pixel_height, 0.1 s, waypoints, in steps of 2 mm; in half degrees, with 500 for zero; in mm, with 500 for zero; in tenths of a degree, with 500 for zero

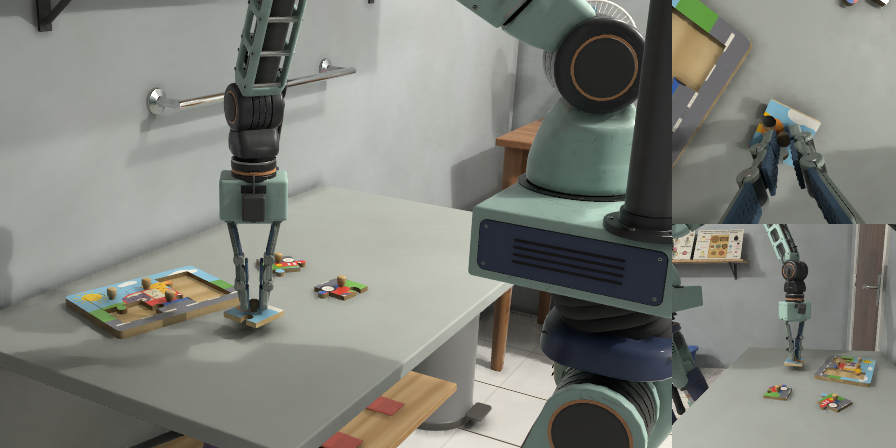R -107 498 1248, 0 100 1, 100 0 8, 14. Base. Camera 1303, 1 30 96, 100 -3 0

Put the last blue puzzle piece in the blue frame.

R253288407500501500494 B499500500
